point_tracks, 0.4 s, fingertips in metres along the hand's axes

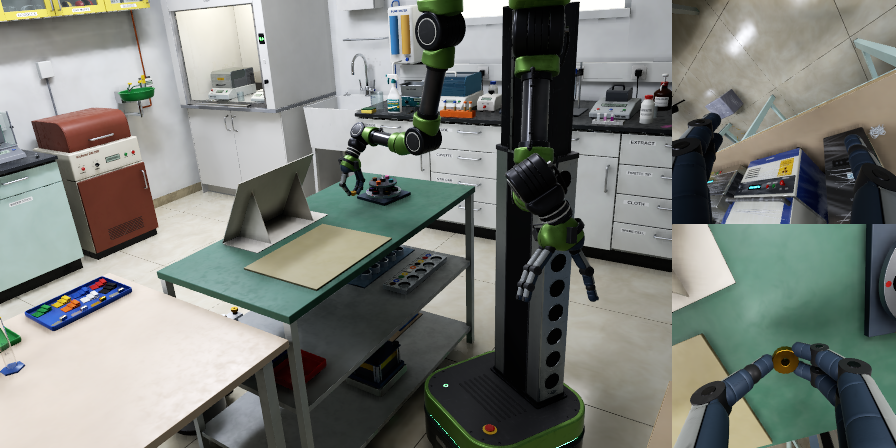R 69 -133 2313, 9 93 37, 81 -29 52, 18, tips 0 -18 144, 12 17 146, -12 16 146. L 437 137 1115, -4 100 2, 98 3 18, 126, tips 0 75 145, 12 -74 147, -12 -74 147. Base. Camera 848, -9 -92 -37
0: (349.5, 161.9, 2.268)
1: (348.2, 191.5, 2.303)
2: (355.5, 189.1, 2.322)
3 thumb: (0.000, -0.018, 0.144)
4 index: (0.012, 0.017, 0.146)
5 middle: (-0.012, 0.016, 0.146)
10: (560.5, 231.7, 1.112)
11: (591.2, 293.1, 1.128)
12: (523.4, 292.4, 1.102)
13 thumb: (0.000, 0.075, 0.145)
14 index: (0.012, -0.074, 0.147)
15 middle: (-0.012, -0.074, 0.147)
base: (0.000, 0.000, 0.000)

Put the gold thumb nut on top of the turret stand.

0: (365.0, 149.5, 2.353)
1: (365.3, 177.9, 2.390)
2: (369.2, 176.4, 2.404)
3 thumb: (0.000, -0.005, 0.140)
4 index: (0.012, 0.005, 0.143)
5 middle: (-0.012, 0.005, 0.143)
10: (560.4, 231.6, 1.113)
11: (591.1, 293.0, 1.128)
12: (523.4, 292.2, 1.102)
